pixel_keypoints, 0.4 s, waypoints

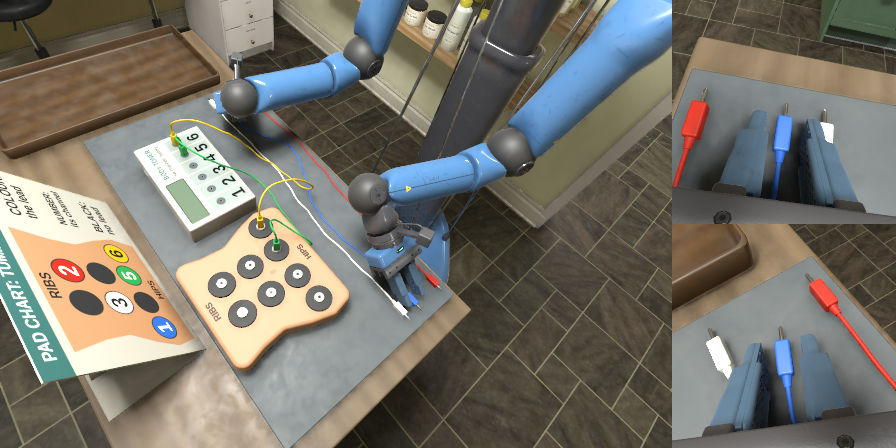R -266 -315 944, -31 -26 91, 95 -19 26, 28. L 148 139 717, 40 87 30, -75 50 -43, 28. Base. Camera 686, 12 -53 -84

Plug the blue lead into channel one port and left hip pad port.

R400316500394319504402318496 L552526500570607508576598492 B500500500
